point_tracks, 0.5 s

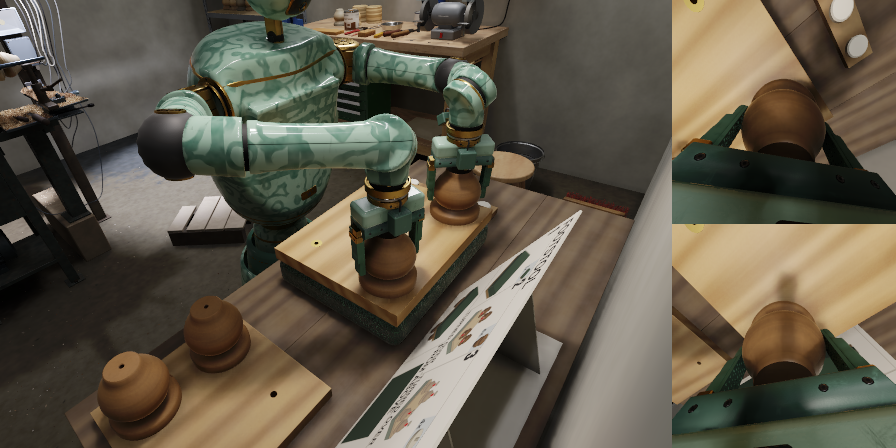R 89 56 669, 8 81 59, 89 -32 31, 97. L 255 -67 823, 6 81 58, 100 -5 -4, 97. Base. Camera 568, -7 -81 -58
0: (386.5, 196.5, 0.599)
1: (356.9, 267.1, 0.650)
2: (414.6, 244.0, 0.687)
10: (462.2, 138.7, 0.753)
11: (482.8, 190.0, 0.821)
12: (427.4, 192.9, 0.826)
base: (0.000, 0.000, 0.000)

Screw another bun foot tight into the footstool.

0: (386.6, 196.3, 0.599)
1: (360.3, 245.2, 0.696)
2: (415.2, 265.6, 0.642)
10: (461.6, 138.9, 0.752)
11: (472.7, 203.2, 0.783)
12: (438.2, 181.2, 0.862)
